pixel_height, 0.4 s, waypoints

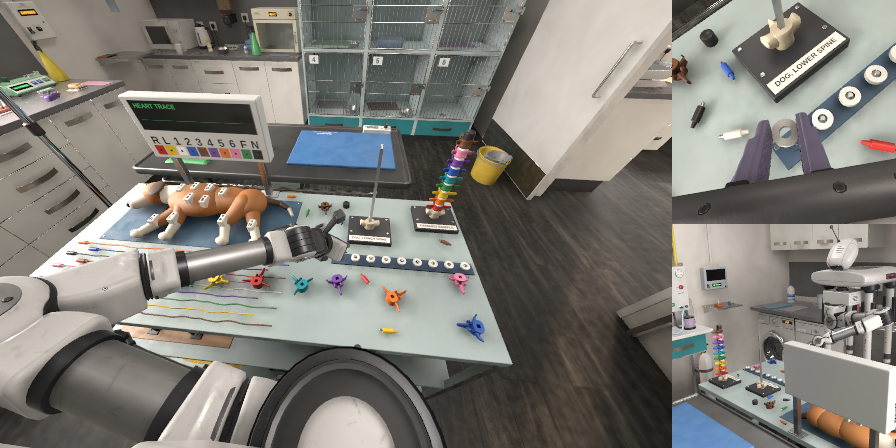R 13 524 421, 40 71 58, 82 0 -57, 24. Base. Camera 605, 0 72 69, 100 0 0

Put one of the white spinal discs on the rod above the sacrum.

R341196217500500500476 B500500500
